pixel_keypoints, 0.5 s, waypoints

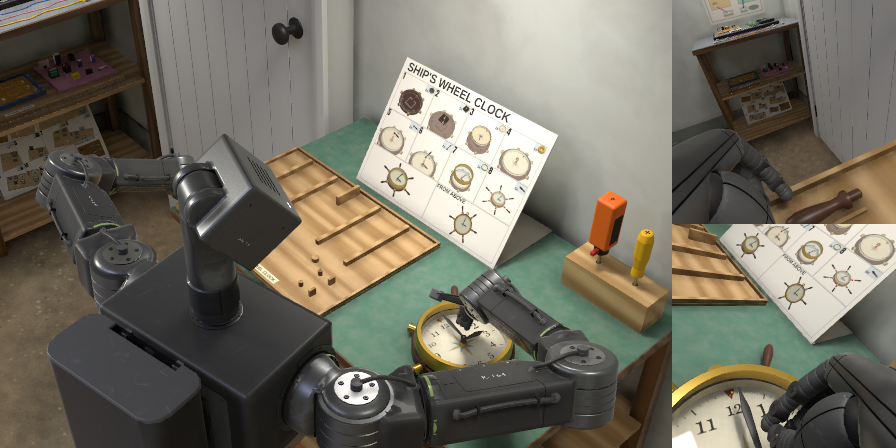R 233 181 1673, -19 72 67, 34 -60 73, 0, tips 14 40 101, 21 45 106, 4 34 101, -8 35 51, -18 34 46. L -300 -65 2027, 36 50 79, 64 48 -60, 13, tips 13 -22 105, 13 -57 105, 5 -37 63, -8 -34 56, -18 -33 50. Base. Camera 2054, -1 -78 -63

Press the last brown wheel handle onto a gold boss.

R644582502623654500626641503t496497500i501502501m500506504r500500499l500500500 L337420507369470506359458508t500500500i500500500r500499500l500500500 B500500500
